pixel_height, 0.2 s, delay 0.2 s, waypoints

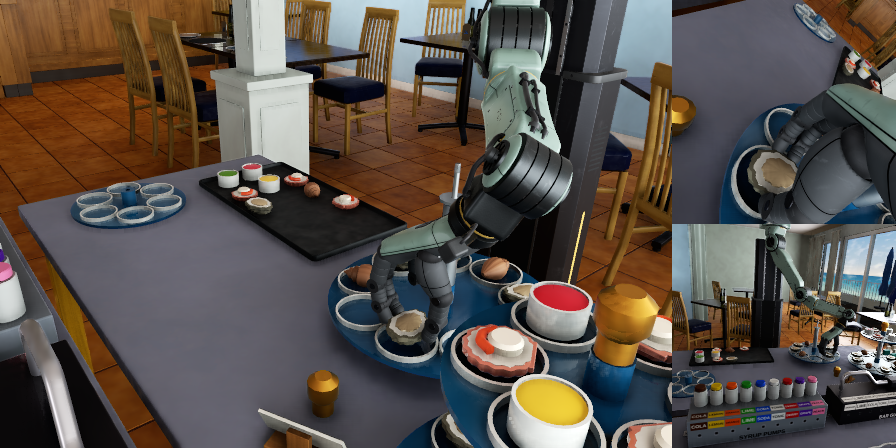R 101 431 627, 0 100 0, -66 0 75, 46, tips 20 21 148, 31 85 150, 8 86 149, -13 51 67. Base. Camera 517, 1 43 90, 100 -1 0

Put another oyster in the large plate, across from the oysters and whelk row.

R406323077500500500485t501512498i499495499m500493498r500499501 B500500500
